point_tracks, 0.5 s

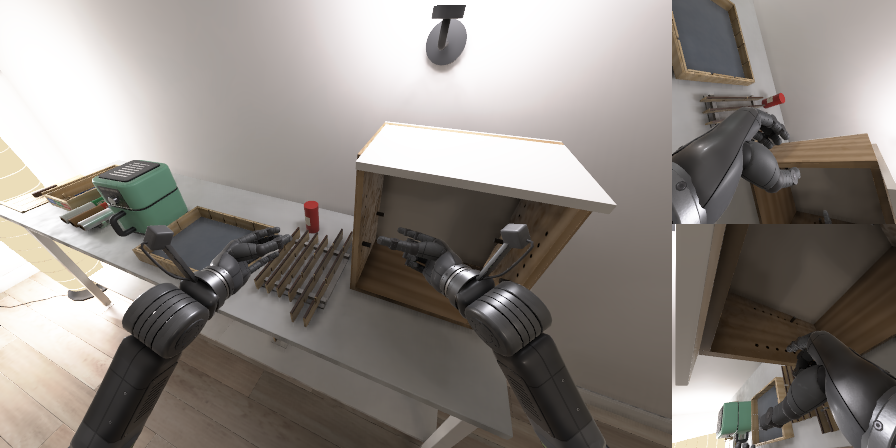R 116 23 487, -82 -36 45, 52 -13 85, 72, tips 15 -12 123, 15 105 124, 6 44 74, -10 40 67, -21 39 60. L -112 25 486, 82 -36 45, 52 13 -85, 44, tips 15 -17 124, 21 -76 126, 4 -76 125, -13 -77 122, -28 -79 109. Base. Head 0 38. Camera 640, 0 -78 -62
0: (456.3, 260.3, 0.433)
1: (385.4, 238.8, 0.448)
2: (400.1, 231.1, 0.526)
3: (0.015, -0.012, 0.123)
4: (0.015, 0.105, 0.124)
5: (0.006, 0.044, 0.074)
6: (-0.010, 0.040, 0.067)
7: (-0.021, 0.039, 0.060)
10: (215.3, 261.4, 0.432)
11: (283.8, 238.4, 0.459)
12: (273.3, 232.9, 0.513)
13: (0.015, -0.017, 0.124)
14: (0.021, -0.076, 0.126)
15: (0.004, -0.076, 0.125)
16: (-0.013, -0.077, 0.122)
17: (-0.028, -0.079, 0.109)
base: (0.000, 0.000, 0.000)
head: (0.000, 0.664)

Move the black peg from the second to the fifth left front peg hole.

0: (458.5, 262.2, 0.427)
1: (386.5, 240.1, 0.441)
2: (401.2, 232.1, 0.519)
4: (0.015, 0.106, 0.124)
5: (0.006, 0.043, 0.075)
6: (-0.009, 0.040, 0.067)
7: (-0.021, 0.039, 0.059)
10: (213.7, 263.2, 0.425)
11: (283.2, 239.8, 0.452)
12: (272.6, 233.9, 0.506)
15: (0.004, -0.076, 0.126)
base: (0.008, 0.000, 0.022)
